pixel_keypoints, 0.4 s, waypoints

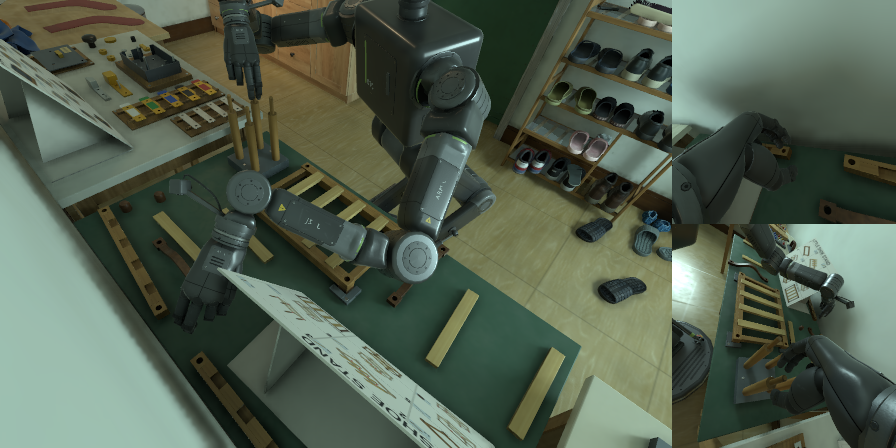R -206 -335 850, -7 65 75, 28 74 -61, 34, tips 15 22 124, 24 71 125, 6 72 125, -10 40 66, -22 39 60. L -239 144 578, -38 71 59, 12 -60 79, 34, tips 15 -22 124, 24 -72 126, 7 -71 125, -10 -40 66, -22 -39 59. Base. Camera 635, 7 -66 -75

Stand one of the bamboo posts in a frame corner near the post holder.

R411222500415290500418306500t500500500i500499500m500501500r500500500l500500500 L368599462359653452354700441t500500500i500500499m500500500r500500500l500500500 B500500500
